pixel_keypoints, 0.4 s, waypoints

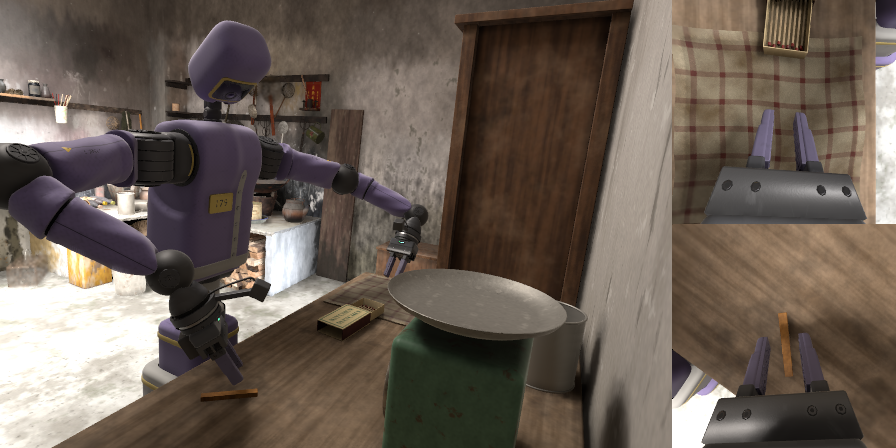R -155 220 620, 43 85 30, 25 21 -95, 30. L 147 128 1052, -41 85 -33, -81 -16 57, 20. Camera 396, 6 -98 -20

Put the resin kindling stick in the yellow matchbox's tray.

R365650516405730507406752521 L571513500
